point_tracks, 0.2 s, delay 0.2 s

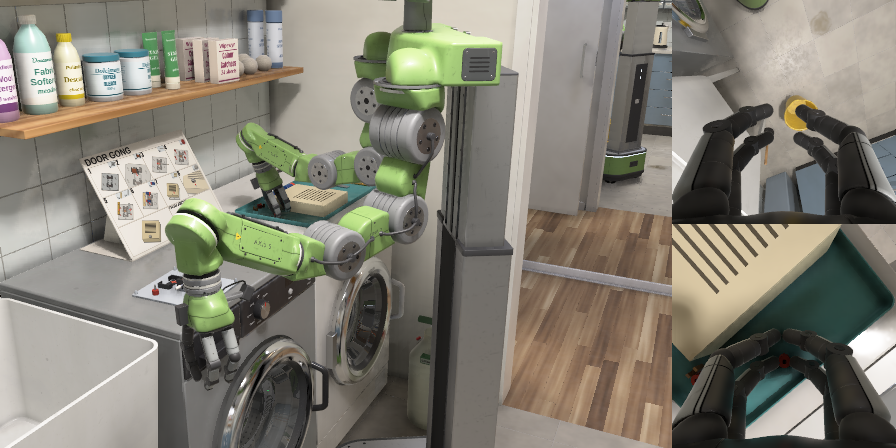R -172 -42 2183, 31 84 44, 39 31 -86, 1, tips 18 -11 145, 18 6 144, -18 14 146, -18 -13 146. L -204 248 1154, 5 96 28, 61 19 -77, 24, tips 18 20 147, 18 -20 147, -18 -20 146, -18 20 146. Base. Camera 1573, 0 -94 -34
0: (266.6, 176.2, 2.130)
1: (279.2, 208.5, 2.192)
2: (281.3, 210.5, 2.174)
3: (0.018, -0.011, 0.145)
4: (0.018, 0.006, 0.144)
5: (-0.018, 0.014, 0.146)
6: (-0.018, -0.013, 0.146)
10: (204.2, 305.6, 1.120)
11: (218.0, 377.5, 1.137)
12: (205.4, 368.1, 1.171)
13: (0.018, 0.020, 0.147)
14: (0.018, -0.020, 0.147)
15: (-0.018, -0.020, 0.146)
16: (-0.018, 0.020, 0.146)
base: (0.000, 0.000, 0.000)

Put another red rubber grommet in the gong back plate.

0: (265.6, 166.2, 2.118)
1: (278.3, 199.0, 2.180)
2: (280.4, 200.9, 2.162)
3: (0.018, -0.005, 0.143)
4: (0.018, -0.001, 0.140)
5: (-0.018, 0.000, 0.141)
6: (-0.018, 0.000, 0.141)
10: (204.1, 305.7, 1.120)
11: (217.9, 377.5, 1.137)
12: (205.5, 368.1, 1.171)
15: (-0.018, -0.020, 0.147)
16: (-0.018, 0.020, 0.147)
